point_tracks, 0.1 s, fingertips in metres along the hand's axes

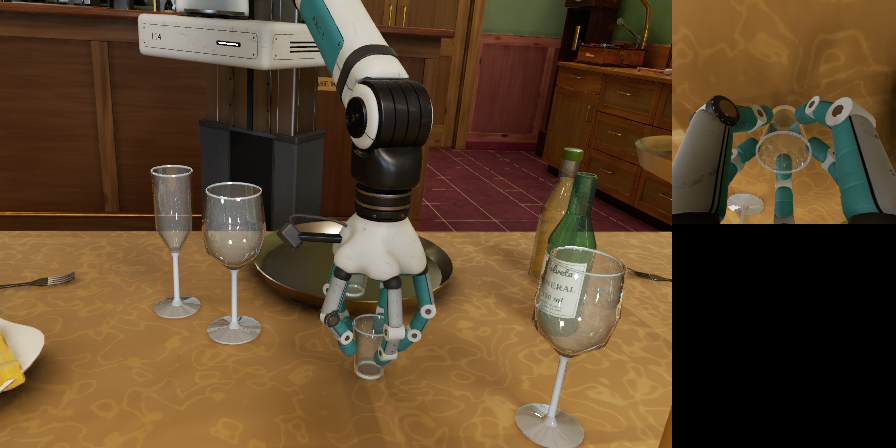R 41 129 647, -5 94 33, 83 -14 53, 46, tips 0 -31 146, 29 -10 147, 18 25 146, -18 25 147, -32 -10 146. Camera 387, 6 -94 -34
0: (378.6, 237.9, 0.608)
1: (347.3, 342.9, 0.630)
2: (393.2, 328.7, 0.665)
3 thumb: (0.000, -0.031, 0.146)
4 index: (0.029, -0.010, 0.147)
5 middle: (0.018, 0.025, 0.146)
6 ring: (-0.018, 0.025, 0.147)
7 little: (-0.032, -0.010, 0.146)

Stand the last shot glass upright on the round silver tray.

0: (378.3, 238.3, 0.608)
1: (350.0, 342.3, 0.632)
2: (390.3, 329.8, 0.663)
3 thumb: (0.000, -0.027, 0.146)
4 index: (0.024, -0.008, 0.147)
5 middle: (0.015, 0.021, 0.146)
6 ring: (-0.015, 0.021, 0.147)
7 little: (-0.028, -0.009, 0.146)
